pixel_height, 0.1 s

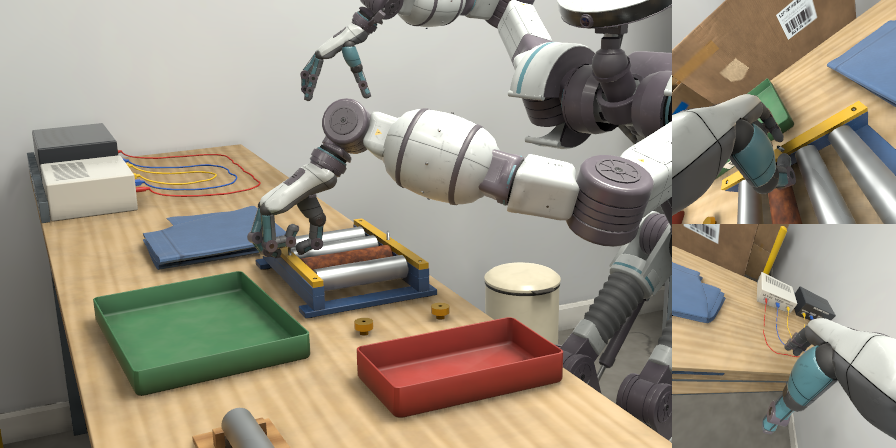R -12 339 2268, 0 100 0, -100 0 10, 119, tips 21 -14 152, 30 130 154, 6 130 155. L -103 514 1535, 0 100 -1, 93 0 36, 13, tips 24 -35 133, 26 -82 135, 8 -54 93. Base. Camera 575, -1 29 96, 100 4 0

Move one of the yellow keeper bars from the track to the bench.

R336092236t500500500 L289260054500500500490t500493500i501506500m500500500 B500500500
